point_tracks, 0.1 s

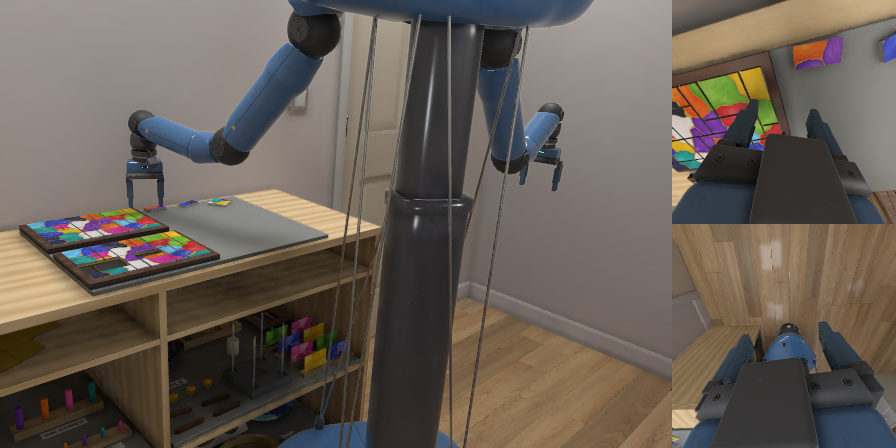R 656 -130 1865, -6 95 30, 80 23 -56, 94. L -542 -62 1642, -6 95 30, 94 -5 35, 70. Base. Camera 532, 6 -95 -30
0: (543.7, 146.3, 1.828)
1: (520.2, 179.7, 1.896)
2: (555.2, 186.4, 1.833)
10: (143.3, 159.9, 1.606)
11: (161.4, 200.8, 1.657)
12: (128.2, 201.9, 1.626)
base: (0.000, 0.000, 0.000)

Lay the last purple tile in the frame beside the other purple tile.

0: (543.8, 146.3, 1.828)
1: (520.3, 179.7, 1.896)
2: (555.3, 186.5, 1.833)
10: (149.1, 157.5, 1.655)
11: (165.6, 196.4, 1.715)
12: (134.7, 199.1, 1.667)
